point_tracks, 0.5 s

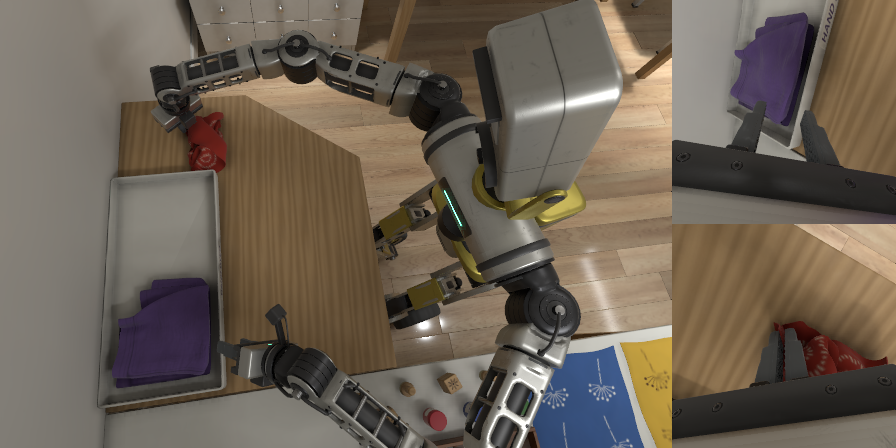R -410 -264 979, -24 18 96, 67 -68 29, 5. L -198 238 706, -77 1 64, 64 15 76, 41. Base. Camera 1688, 8 -32 -94
0: (175.1, 103.5, 0.864)
1: (179.5, 128.1, 0.975)
2: (186.9, 122.5, 0.982)
10: (273.9, 359.3, 0.628)
11: (246.2, 343.4, 0.729)
12: (219.7, 346.7, 0.683)
base: (0.000, 0.000, 0.000)

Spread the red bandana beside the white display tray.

0: (174.2, 103.6, 0.862)
1: (178.6, 128.5, 0.973)
2: (186.4, 122.5, 0.981)
10: (273.6, 359.2, 0.629)
11: (246.0, 343.3, 0.729)
12: (219.5, 346.7, 0.683)
